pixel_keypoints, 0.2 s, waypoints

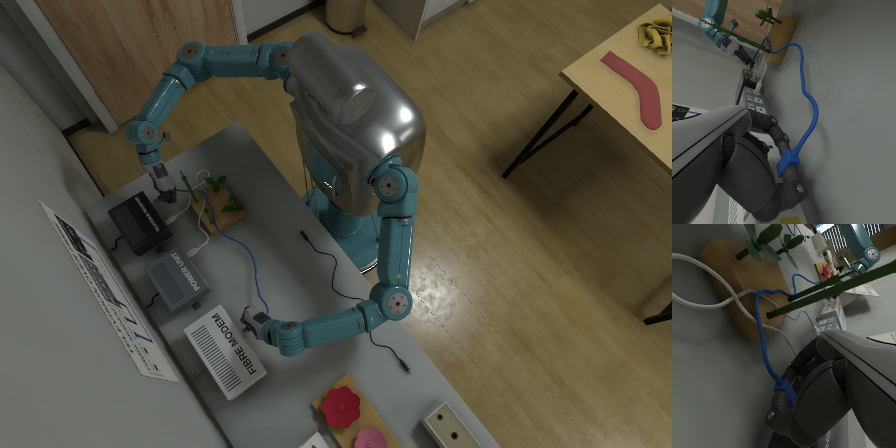R -541 -82 1441, -32 58 75, 66 70 -25, 5, tips 17 33 107, 18 59 108, 7 45 62. L -248 296 1305, -43 52 74, 60 78 -19, 4, tips 21 -32 107, 24 -58 109, 6 -45 62. Base. Camera 2182, 6 -37 -93

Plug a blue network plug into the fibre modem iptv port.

R330425504327460503329465505t500510495i502487493m500500500 L425632505413659505410652504t501487493i497514490m500500501 B500500500
